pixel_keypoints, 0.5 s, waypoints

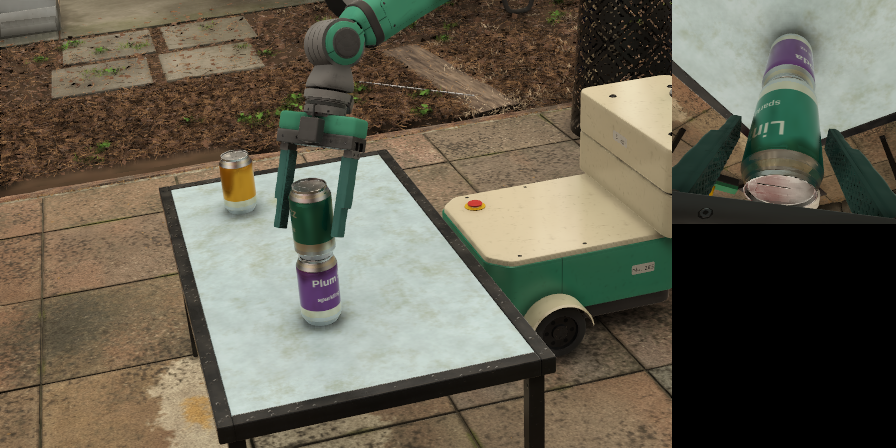R -40 1 1615, -14 99 3, 88 14 -46, 88. Camera 1261, -8 -90 -43

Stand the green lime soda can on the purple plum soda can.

R488334498435443504520462493
